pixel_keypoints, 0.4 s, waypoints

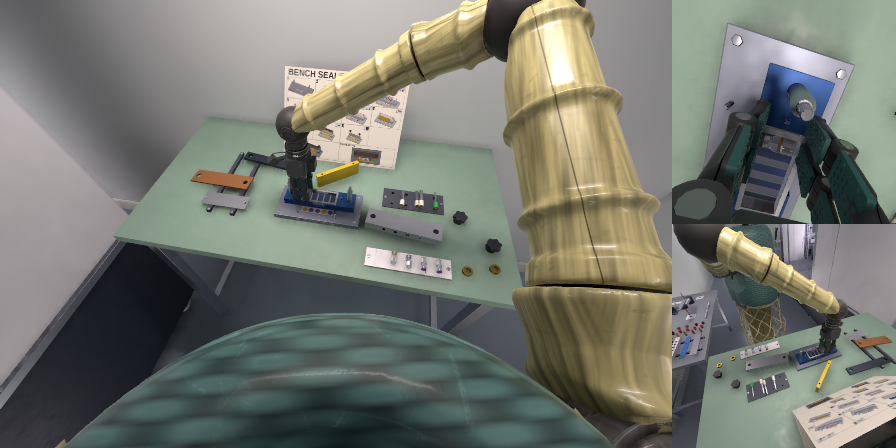R -105 -109 863, 1 59 81, 18 -79 58, 37. Base. Head -3 54. Camera 694, 0 -59 -81

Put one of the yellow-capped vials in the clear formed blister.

R462403500464459496468436504 B500500500 E501499
